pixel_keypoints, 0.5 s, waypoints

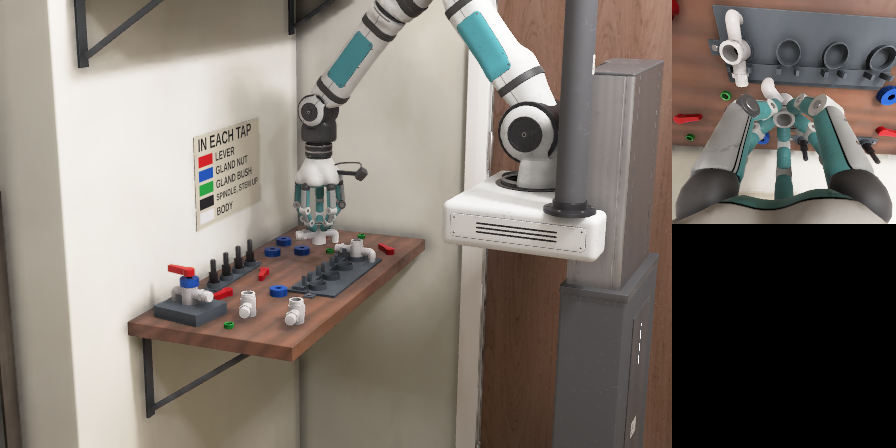R -37 -2 2237, 0 97 26, -96 8 -28, 21, tips 0 -18 148, 18 -5 146, 11 15 148, -11 15 147, -17 -5 146. Base. Camera 666, 0 -97 -25

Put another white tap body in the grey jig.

R505435491511515487499514495t500510495i487504493m491487492r509488492l511504494 B500500500
